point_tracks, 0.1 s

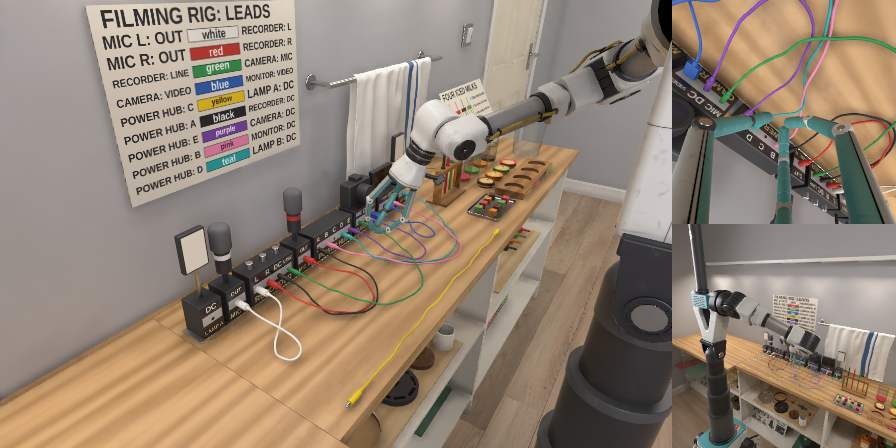R 96 8 1089, -39 74 54, -31 44 -84, 13, tips 0 -24 199, 6 3 199, -6 3 199. Base. Camera 600, 0 -89 -46
0: (398.2, 187.1, 1.024)
1: (376.5, 223.2, 1.103)
2: (373.3, 229.3, 1.075)
3: (0.000, -0.024, 0.199)
4: (0.006, 0.003, 0.199)
5: (-0.006, 0.003, 0.199)
base: (0.000, 0.000, 0.000)

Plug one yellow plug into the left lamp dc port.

0: (395.2, 198.0, 0.968)
1: (373.9, 238.9, 1.038)
2: (373.5, 246.0, 1.010)
5: (-0.005, 0.003, 0.199)
